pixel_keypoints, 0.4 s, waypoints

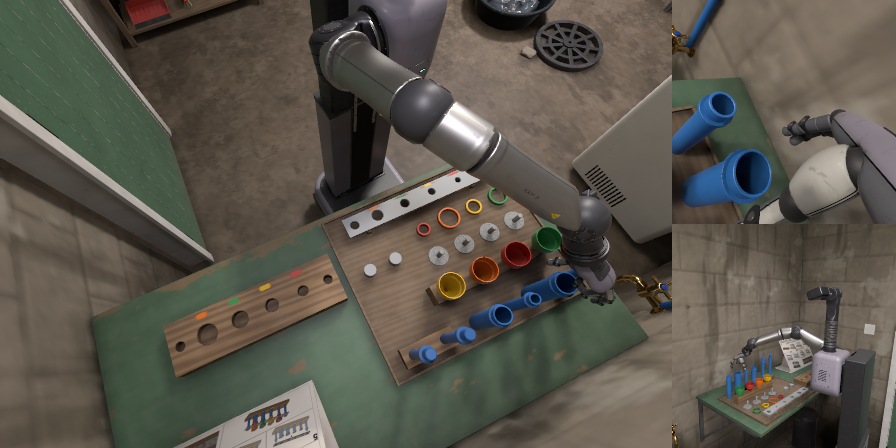R 459 107 670, 3 35 94, 73 64 -26, 81, tips 13 -11 103, 20 89 104, 5 90 105, -8 34 56. Base. Camera 869, -3 -36 -93

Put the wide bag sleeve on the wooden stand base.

R768567552709567539746608548t500512501i500486501m500488500r500500501 B500500500
